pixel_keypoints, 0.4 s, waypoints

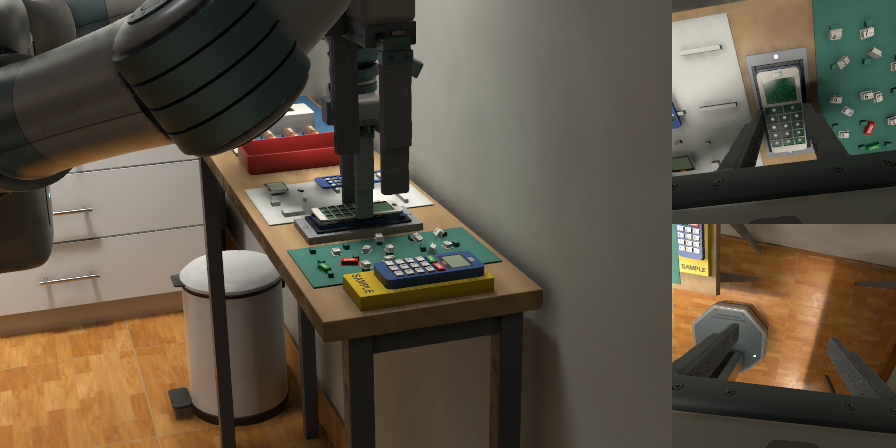R 32 -61 1056, 3 94 34, 30 32 -90, 128. L 31 -31 1617, 3 94 34, 28 31 -91, 55. Camera 555, -3 -94 -34

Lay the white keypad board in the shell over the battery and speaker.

R530214500508374500559435500 L518350501528480502514459499
